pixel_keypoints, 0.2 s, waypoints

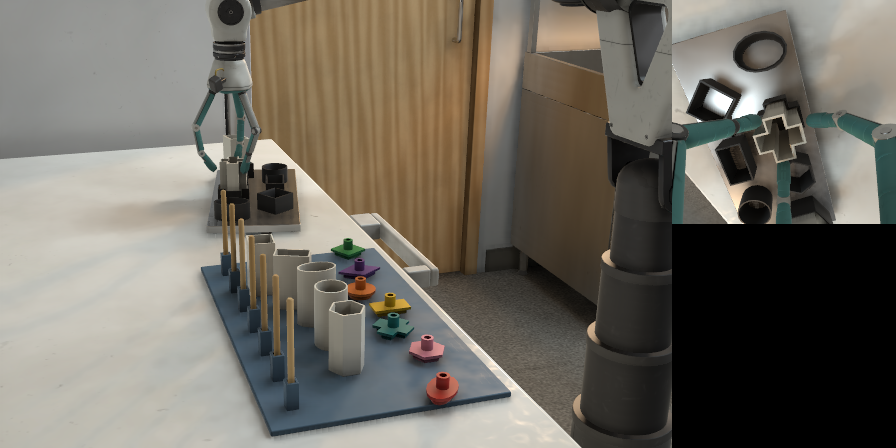R -201 -115 1702, -2 94 34, -75 -24 61, 56, tips 0 -34 199, 30 17 200, -30 17 199. Base. Camera 1425, 0 -94 -34

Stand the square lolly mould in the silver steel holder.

R394306497408403498383393496t500500501i500500500m500499500 B500500500
